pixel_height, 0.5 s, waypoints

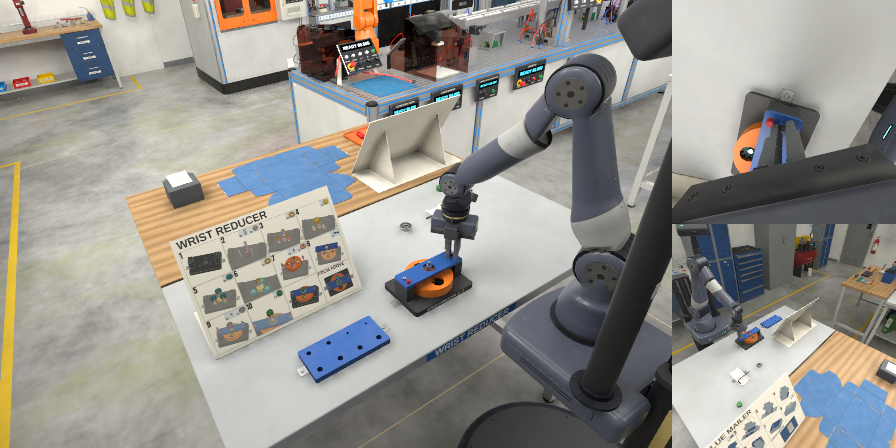R 253 751 934, 1 100 0, 91 -1 -42, 9. Base. Camera 834, -4 56 83, 100 8 0

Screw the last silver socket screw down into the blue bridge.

R453253084500412500515 B500500500
